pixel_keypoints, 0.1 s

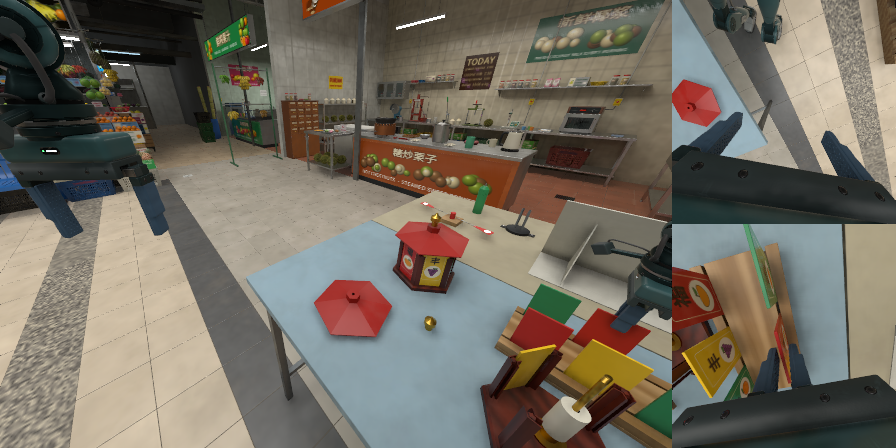R 586 201 460, -1 87 49, 76 -31 57, 15. L -311 3 314, 0 88 48, -100 2 -4, 110. Base. Camera 528, 0 -88 -48

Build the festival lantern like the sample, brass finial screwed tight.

R824579500782649510782640491 L231366500 B500500500
